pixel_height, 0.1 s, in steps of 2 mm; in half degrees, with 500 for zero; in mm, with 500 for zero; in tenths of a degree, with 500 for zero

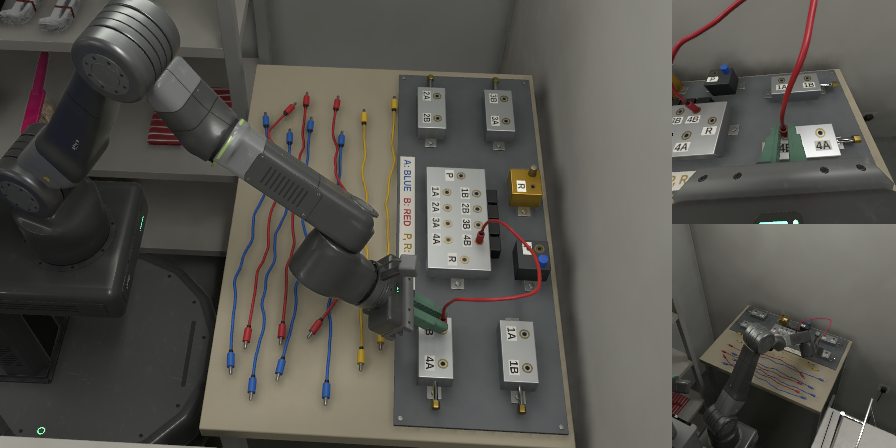R 153 1081 581, 76 64 -5, -6 -1 -100, 10. Base. Camera 1948, 0 82 57, 100 0 0

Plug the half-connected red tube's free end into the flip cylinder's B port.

R436321430500500500490 B500500500
